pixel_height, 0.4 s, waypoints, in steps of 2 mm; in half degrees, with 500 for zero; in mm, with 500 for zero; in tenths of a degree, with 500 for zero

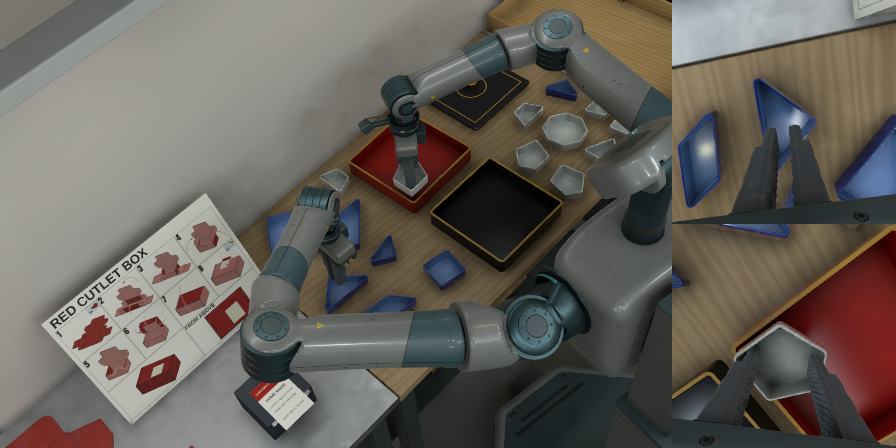R -47 1460 1192, 0 100 0, -1 0 100, 51. L -222 1469 934, 0 100 0, -66 0 76, 13. Base. Camera 2419, -12 80 59, 99 15 0

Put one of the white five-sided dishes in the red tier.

R411180468500500500503 L338281463 B500500500
